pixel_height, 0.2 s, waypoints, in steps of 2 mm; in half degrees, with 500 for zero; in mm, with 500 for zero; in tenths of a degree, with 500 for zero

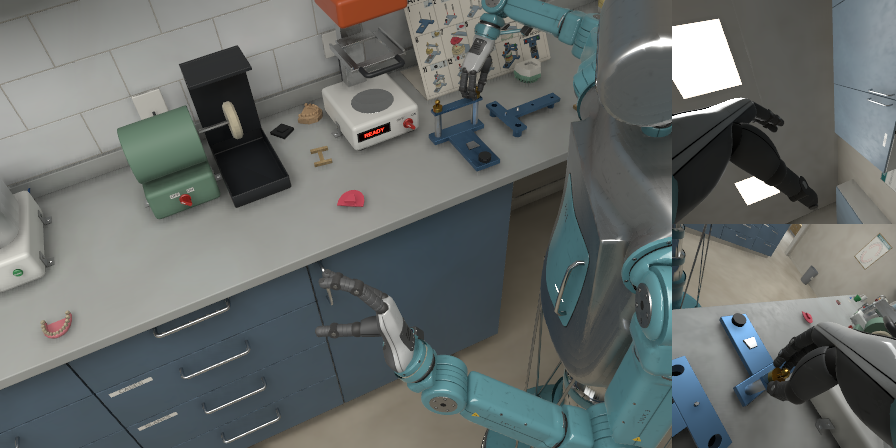R 246 878 1310, 0 100 0, -71 0 -70, 21, tips 15 29 124, 24 64 125, 7 65 125. L -107 662 495, -96 -22 19, -24 97 -6, 96, tips 15 12 123, 21 -106 124, 4 -106 125. Base. Camera 1899, -10 71 70, 99 14 0

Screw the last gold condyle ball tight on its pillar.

R475090511500501500499t501500500i500498500m500498500 L326306618 B500500500
